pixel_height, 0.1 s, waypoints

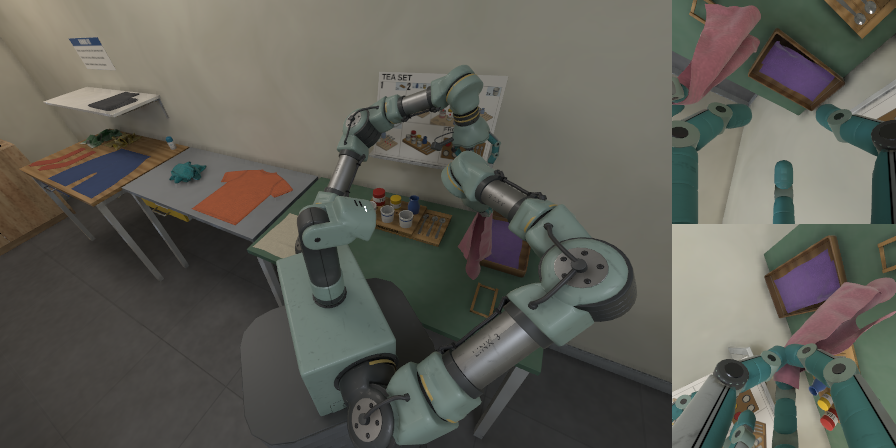R 344 530 630, 53 72 46, -83 56 7, 0, tips 0 -4 148, 6 4 148, -8 7 148. L 340 487 747, 33 94 3, -55 16 82, 61, tips 0 39 147, 34 -19 147, -34 -20 147. Base. Camera 892, -8 66 75, 99 13 0

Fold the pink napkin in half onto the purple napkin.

R493200368509514518506t500515491i483490489m517488488 L469165400513547495497t500499500i499501500m501501500 B500500500
